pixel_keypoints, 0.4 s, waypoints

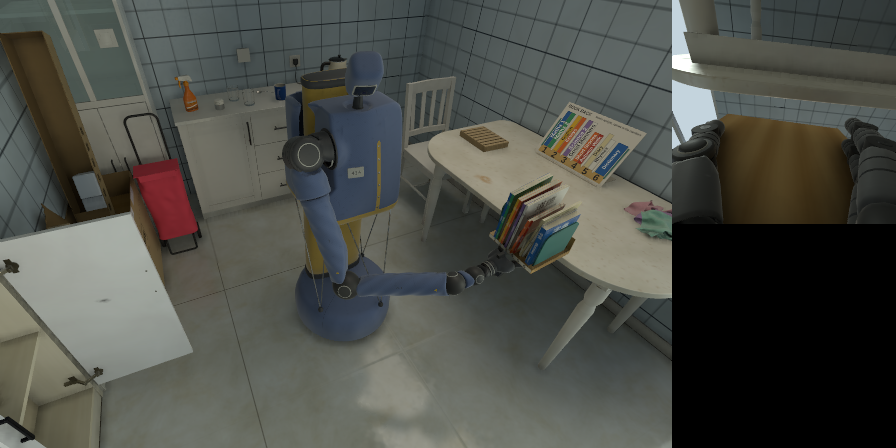R 782 92 1454, 89 -43 15, -39 -56 72, 152, tips 0 -91 177, 15 90 178, -15 91 177. Base. Camera 1754, 1 -77 -64

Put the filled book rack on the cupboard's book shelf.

R654563461697573447671530459t500499500i500500500m500498502 B500500500
